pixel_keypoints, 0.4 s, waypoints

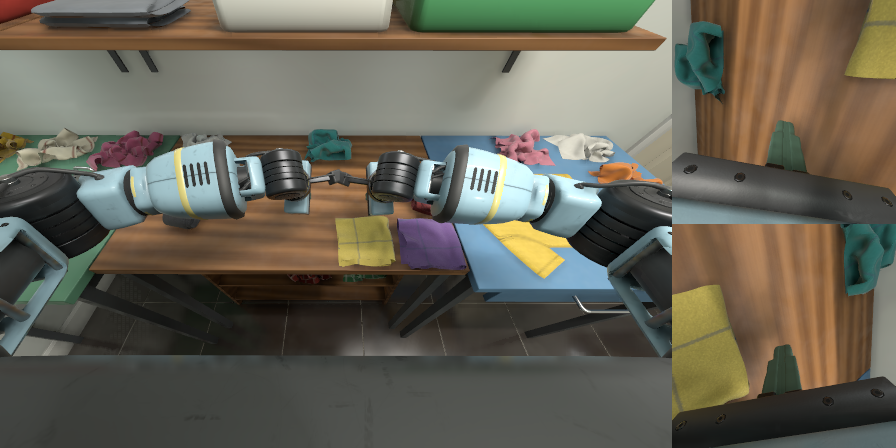R 90 -73 588, -5 2 100, -4 -100 2, 0. L -77 -75 587, 5 3 100, -5 100 -3, 0. Base. Head 0 54. Camera 1271, 0 -58 -81

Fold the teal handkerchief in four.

R545445500533463500533452500 L459442501470462501470450501 B544512500 E500500
